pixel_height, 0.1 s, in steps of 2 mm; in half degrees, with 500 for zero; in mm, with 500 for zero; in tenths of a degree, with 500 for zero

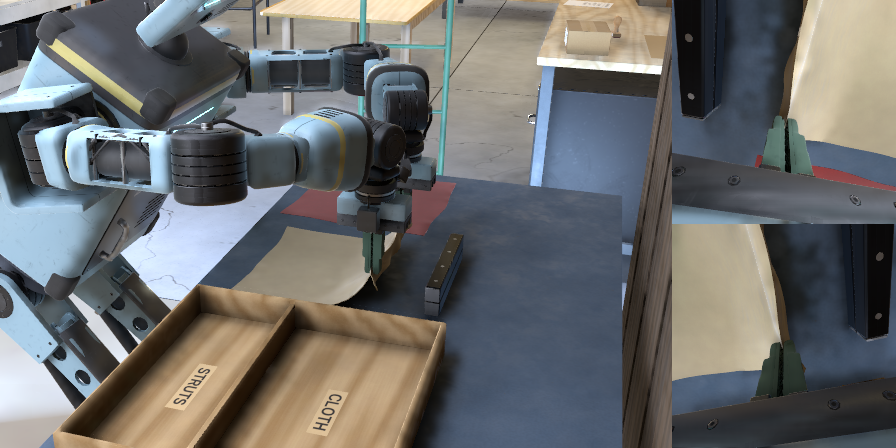R 67 630 1269, 1 100 0, 95 -1 -31, 2. L 125 630 1449, 1 100 0, -95 1 30, 2. Base. Camera 1497, 0 40 92, 100 -1 0

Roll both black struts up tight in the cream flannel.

R387253445500500500498 L414210446500500500498 B500500500
